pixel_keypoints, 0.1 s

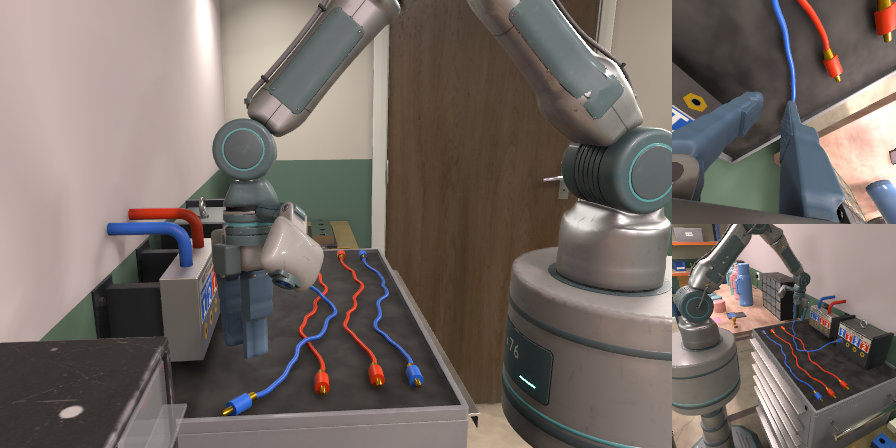R -106 156 665, 2 99 10, 68 6 -73, 28. Camera 1336, 0 -97 -24

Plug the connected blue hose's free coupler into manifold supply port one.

R407569449406704456433714463
